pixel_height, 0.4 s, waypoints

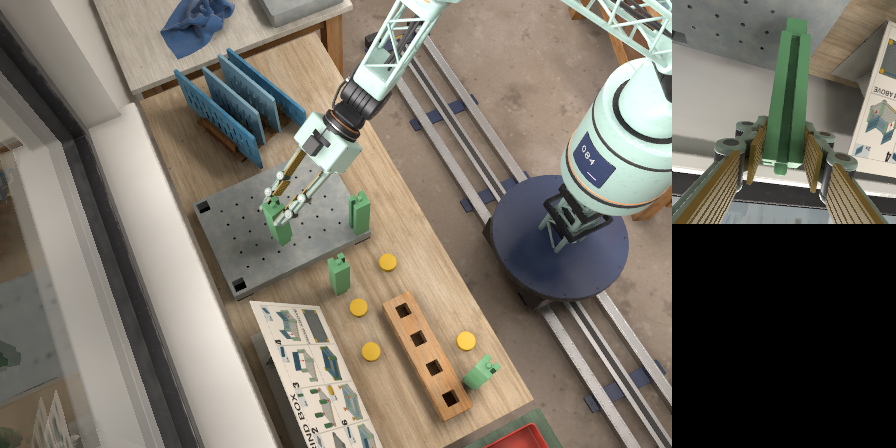R -172 1278 598, -62 58 -53, 64 -1 -77, 39. Camera 1545, -2 92 40, 100 3 0

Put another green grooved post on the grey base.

R230252246501526502461
